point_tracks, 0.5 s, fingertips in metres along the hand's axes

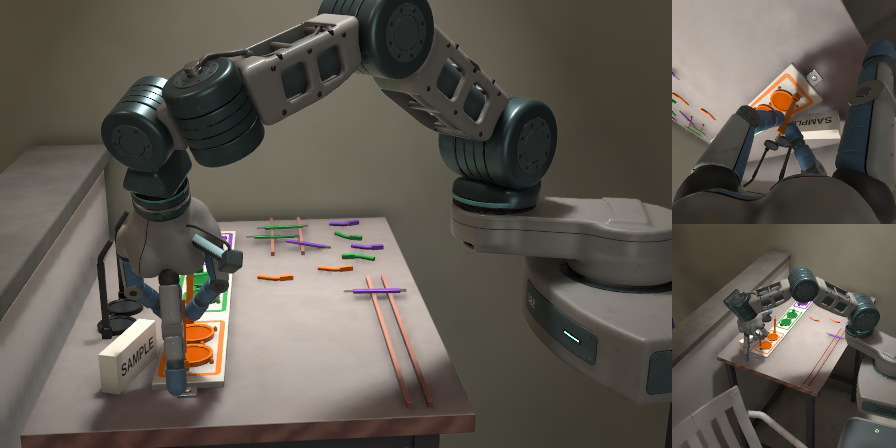R -180 98 1013, 0 75 67, -99 7 -8, 5, tips 0 -12 158, 119 0 143, 0 12 158, -119 0 142. Base. Camera 494, 0 -95 -31
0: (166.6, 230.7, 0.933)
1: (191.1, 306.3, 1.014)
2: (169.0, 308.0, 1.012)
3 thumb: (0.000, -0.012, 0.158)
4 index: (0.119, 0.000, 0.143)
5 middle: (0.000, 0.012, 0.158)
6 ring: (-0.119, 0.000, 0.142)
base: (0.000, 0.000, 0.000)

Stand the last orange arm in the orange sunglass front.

0: (167.0, 235.3, 0.935)
1: (189.1, 310.8, 1.015)
2: (171.5, 312.2, 1.014)
3 thumb: (0.000, -0.010, 0.157)
4 index: (0.119, 0.000, 0.142)
5 middle: (0.000, 0.007, 0.155)
6 ring: (-0.120, 0.000, 0.142)
